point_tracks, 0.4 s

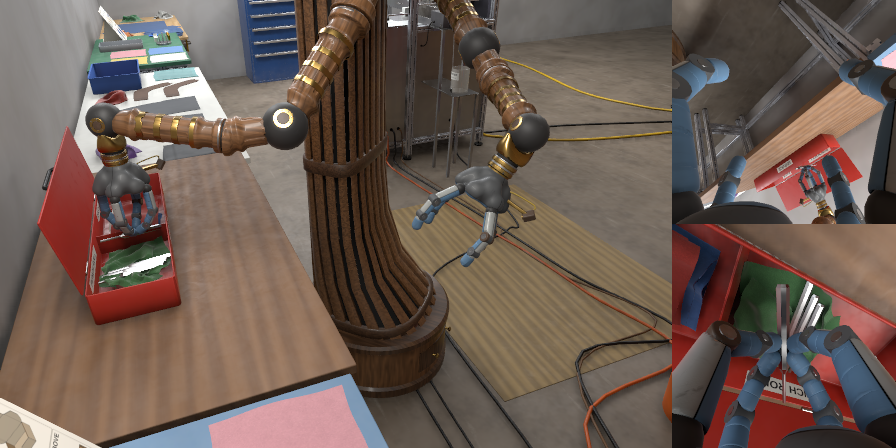R -519 12 1280, 5 89 46, 3 46 -89, 13, tips 0 -17 174, 16 2 175, 3 15 174, -16 -4 175. L 253 30 1131, -54 79 29, 29 50 -82, 160, tips 0 89 179, 90 0 179, 0 -90 179, -90 0 179. Base. Camera 1599, -3 -86 -51
0: (121.3, 184.6, 1.225)
1: (134.9, 224.8, 1.294)
2: (130.7, 230.7, 1.265)
3: (0.000, -0.017, 0.174)
4: (0.016, 0.002, 0.175)
5: (0.003, 0.015, 0.174)
6: (-0.016, -0.004, 0.175)
10: (479.5, 193.7, 1.096)
11: (466.1, 258.3, 1.058)
12: (428.9, 216.9, 1.205)
13: (0.000, 0.089, 0.179)
14: (0.090, 0.000, 0.179)
15: (0.000, -0.090, 0.179)
16: (-0.090, 0.000, 0.179)
base: (0.000, 0.000, 0.000)

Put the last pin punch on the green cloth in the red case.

0: (123.4, 190.7, 1.244)
1: (136.6, 232.6, 1.301)
2: (133.1, 235.9, 1.282)
3: (0.000, -0.014, 0.172)
4: (0.007, 0.000, 0.170)
5: (0.000, 0.007, 0.170)
6: (-0.007, 0.000, 0.170)
10: (479.4, 193.7, 1.096)
11: (466.1, 258.2, 1.058)
12: (428.9, 216.9, 1.205)
13: (0.000, 0.090, 0.179)
14: (0.090, 0.000, 0.178)
15: (0.000, -0.089, 0.178)
16: (-0.090, 0.000, 0.178)
